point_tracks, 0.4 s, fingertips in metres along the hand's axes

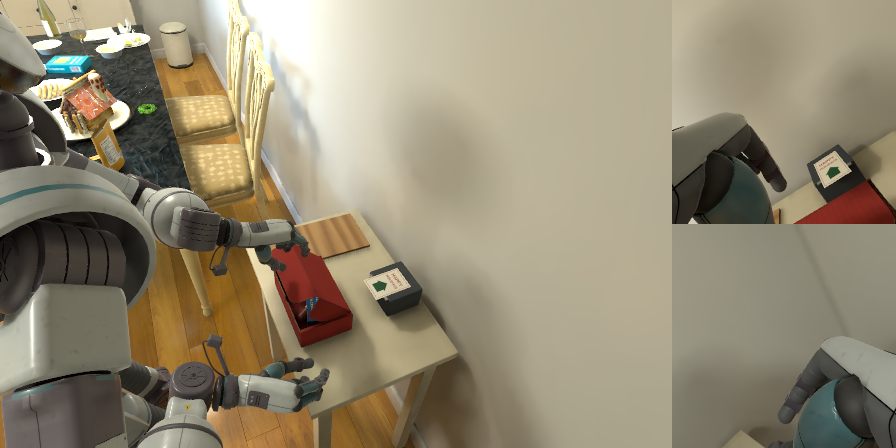R -46 314 891, 62 -10 78, 76 33 -56, 10, tips 22 36 153, 23 80 155, 9 54 93. L -109 86 1034, 34 56 76, -85 53 -1, 27, tips 21 -25 153, 22 -91 155, 9 -55 93. Camera 1015, 3 -73 -69
0: (272.4, 392.7, 0.797)
1: (308.4, 365.5, 0.899)
2: (318.7, 373.0, 0.882)
3 thumb: (0.022, 0.036, 0.153)
4 index: (0.023, 0.080, 0.155)
5 middle: (0.009, 0.054, 0.093)
10: (269.3, 231.7, 0.943)
11: (283.3, 262.7, 1.034)
12: (299.3, 252.6, 1.034)
13 thumb: (0.021, -0.025, 0.153)
14 index: (0.022, -0.091, 0.155)
15 middle: (0.009, -0.055, 0.093)

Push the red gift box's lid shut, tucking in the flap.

0: (272.3, 392.8, 0.797)
1: (308.5, 365.7, 0.899)
2: (318.6, 373.0, 0.882)
10: (272.2, 242.4, 0.973)
11: (283.8, 272.3, 1.063)
12: (299.8, 262.8, 1.065)
14 index: (0.022, -0.090, 0.155)
